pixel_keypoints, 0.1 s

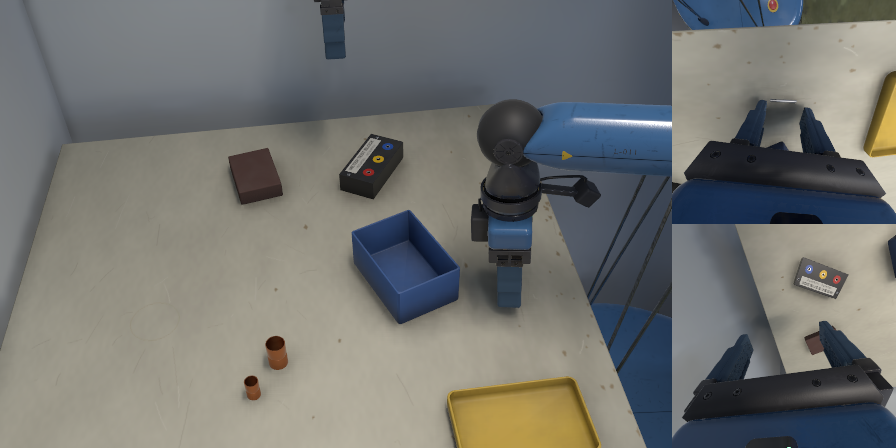R -1 -283 1209, 7 74 67, 0 68 -74, 94. L 221 74 1045, 12 78 62, -18 63 -76, 48. Camera 803, -7 -74 -67

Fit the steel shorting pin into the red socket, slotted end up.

R492117500 L666458504668602495676552496
